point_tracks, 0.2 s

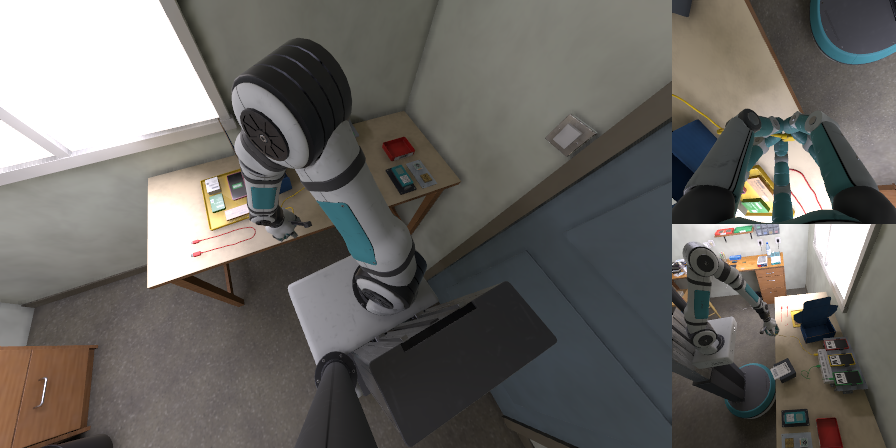R -178 19 852, 8 23 97, -87 49 -4, 12, tips 0 -11 143, 10 -4 143, 12 9 145, -12 10 145, -9 -4 143. Base. Camera 1692, 0 -46 -89
0: (277.8, 220.3, 0.736)
1: (291.9, 226.0, 0.853)
2: (284.5, 230.1, 0.851)
3: (0.000, -0.011, 0.143)
4: (0.010, -0.004, 0.143)
5: (0.012, 0.009, 0.145)
6: (-0.012, 0.010, 0.145)
7: (-0.009, -0.004, 0.143)
base: (0.000, 0.000, 0.000)

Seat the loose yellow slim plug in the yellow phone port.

0: (283.2, 210.1, 0.738)
1: (294.6, 220.5, 0.853)
2: (289.6, 222.1, 0.852)
3: (0.000, -0.007, 0.141)
4: (0.002, -0.001, 0.138)
5: (0.001, 0.001, 0.138)
6: (-0.001, 0.002, 0.138)
7: (-0.002, -0.001, 0.138)
